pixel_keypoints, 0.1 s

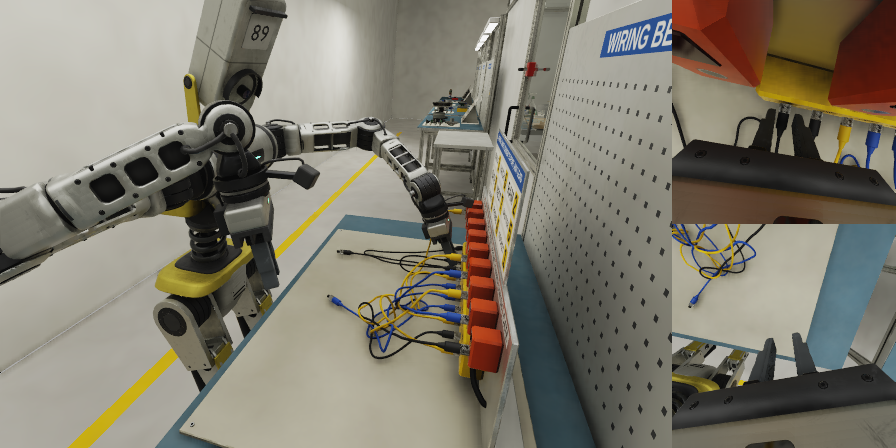R -93 71 531, 19 90 39, 13 37 -92, 24. L 310 92 993, 40 89 23, -30 36 -88, 24. Base. Camera 530, 0 -92 -38

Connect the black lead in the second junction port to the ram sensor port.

R411456500 L599486499614551499615540499 B500500500
